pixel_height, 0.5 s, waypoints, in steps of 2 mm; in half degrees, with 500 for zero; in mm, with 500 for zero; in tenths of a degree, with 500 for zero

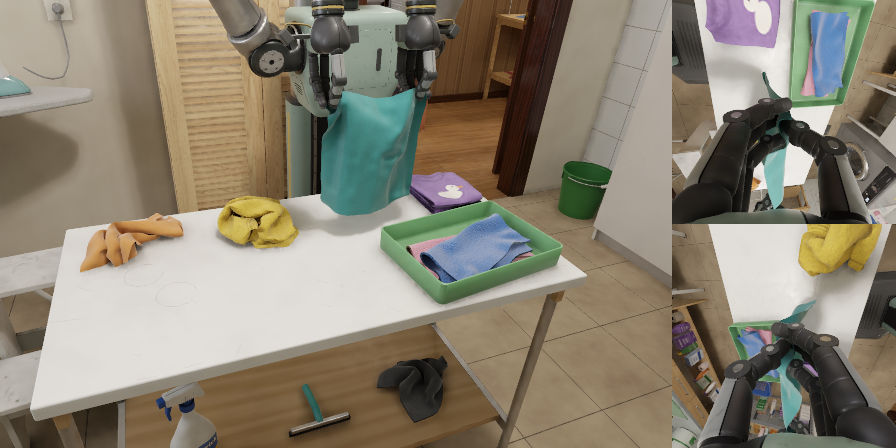R 2 269 916, 8 97 -21, -39 22 89, 0, tips 0 -2 144, 23 -5 144, 0 12 150, -23 -5 144. L 179 271 989, 7 98 -18, 40 -19 -90, 0, tips 0 3 142, 23 0 144, 0 -12 148, -23 0 144. Base. Camera 1374, 2 51 86, 100 -3 0

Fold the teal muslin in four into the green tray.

R328104548502500501501t500510495i500500500m500484494r500500500 L423094549502500501500t500493496i500500500m500512496r500500500 B500500500
